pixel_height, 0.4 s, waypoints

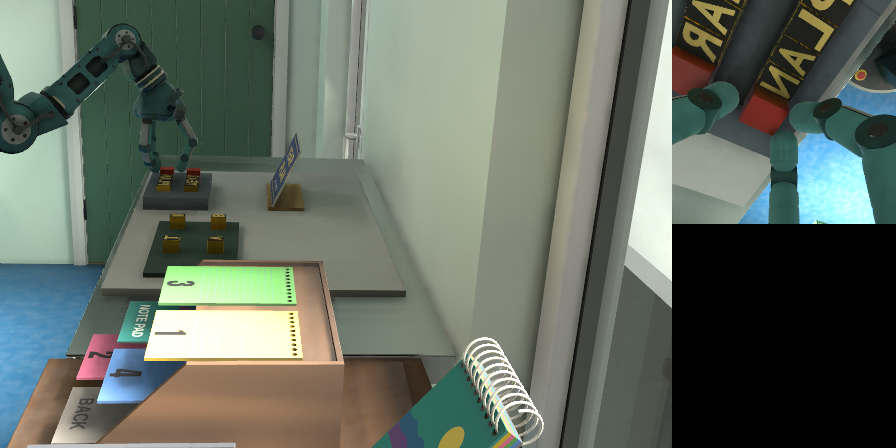R -327 449 1620, -1 100 -2, -100 -1 -10, 28, tips 0 -41 153, 12 7 152, -12 7 152. Camera 517, 2 33 95, 100 -5 0

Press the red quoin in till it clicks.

R165158078502500499501t500500500i501500501m499500500
